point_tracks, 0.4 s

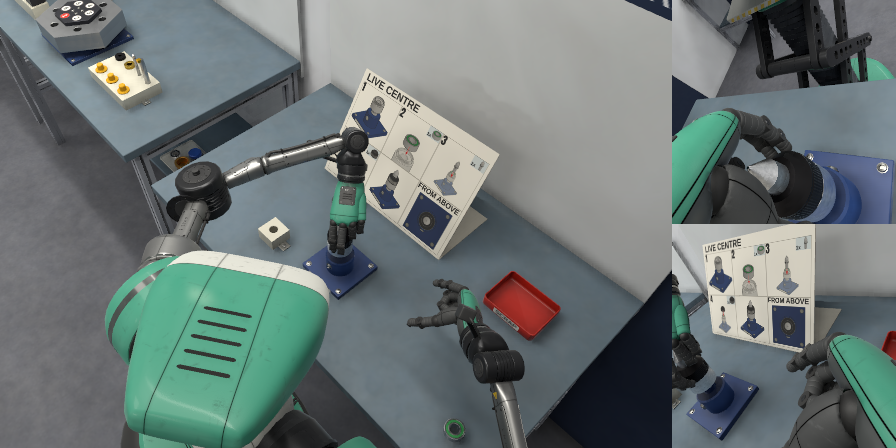R 175 151 1115, -69 1 72, 54 -65 53, 62, tips 15 -6 124, 15 99 125, 6 44 75, -10 40 66, -21 39 59. L 10 24 1304, 0 62 78, 14 -78 62, 64, tips 15 -7 125, 24 -86 126, 6 -87 125, -10 -40 67, -22 -39 60. Base. Camera 1170, 0 -62 -78
0: (479.9, 307.2, 1.028)
1: (415.7, 317.1, 1.093)
2: (435.3, 286.2, 1.137)
3: (0.015, -0.006, 0.124)
4: (0.015, 0.099, 0.125)
5: (0.006, 0.044, 0.075)
6: (-0.010, 0.040, 0.066)
7: (-0.021, 0.039, 0.059)
10: (339.5, 198.7, 1.210)
11: (341.8, 219.1, 1.330)
12: (336.6, 248.4, 1.278)
13: (0.015, -0.007, 0.125)
14: (0.024, -0.086, 0.126)
15: (0.006, -0.087, 0.125)
16: (-0.010, -0.040, 0.067)
17: (-0.022, -0.039, 0.060)
base: (0.000, 0.000, 0.000)

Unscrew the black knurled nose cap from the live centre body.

0: (479.9, 307.2, 1.028)
1: (415.6, 317.2, 1.093)
2: (435.3, 286.1, 1.137)
6: (-0.010, 0.041, 0.066)
10: (339.5, 199.3, 1.211)
11: (341.4, 221.4, 1.328)
12: (337.0, 247.0, 1.282)
13: (0.015, -0.015, 0.125)
14: (0.024, -0.079, 0.126)
15: (0.006, -0.078, 0.125)
16: (-0.010, -0.040, 0.066)
17: (-0.021, -0.039, 0.060)
